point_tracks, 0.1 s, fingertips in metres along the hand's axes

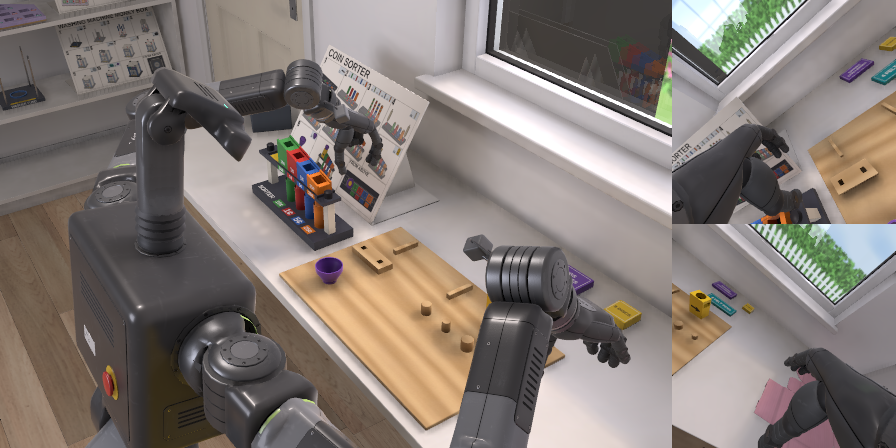R 290 181 1005, 3 84 55, 85 -31 43, 96, tips 15 -12 123, 21 106 124, 4 106 125, -13 107 122, -28 104 102. L 44 -123 1606, 4 83 55, -85 32 -43, 54, tips 15 -12 124, 23 -81 125, 6 -81 125, -10 -40 66, -22 -39 60. Base. Camera 985, -3 -83 -55
0: (576.6, 291.0, 0.939)
1: (529.4, 383.6, 0.980)
2: (595.7, 348.3, 1.029)
3 thumb: (0.015, -0.012, 0.123)
4 index: (0.021, 0.106, 0.124)
5 middle: (0.004, 0.106, 0.125)
6 ring: (-0.013, 0.107, 0.122)
7 little: (-0.028, 0.104, 0.102)
10: (355.0, 108.4, 1.539)
11: (341.0, 167.7, 1.590)
12: (371.6, 157.1, 1.621)
13 thumb: (0.015, -0.012, 0.124)
14 index: (0.023, -0.081, 0.125)
15 middle: (0.006, -0.081, 0.125)
16 ring: (-0.010, -0.040, 0.066)
17 little: (-0.022, -0.039, 0.060)
base: (0.000, 0.000, 0.000)

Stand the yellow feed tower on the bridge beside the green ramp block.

0: (576.9, 291.1, 0.938)
1: (529.8, 383.6, 0.980)
2: (596.1, 348.2, 1.029)
10: (376.0, 121.3, 1.510)
11: (360.7, 181.4, 1.560)
12: (391.9, 170.5, 1.591)
14 index: (0.023, -0.082, 0.125)
17 little: (-0.022, -0.040, 0.059)
